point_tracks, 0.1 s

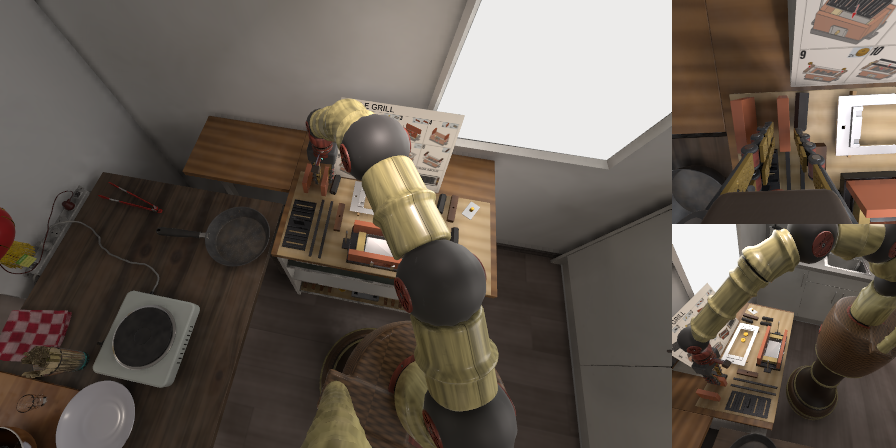R -43 -170 1113, 0 41 91, 98 18 -8, 32. Base. Camera 1047, 0 -41 -91
0: (321.9, 156.6, 1.004)
1: (316.2, 175.4, 1.115)
2: (330.1, 177.7, 1.111)
base: (0.000, 0.000, 0.000)

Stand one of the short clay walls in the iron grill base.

0: (322.3, 159.8, 1.019)
1: (316.6, 177.9, 1.131)
2: (330.3, 180.3, 1.127)
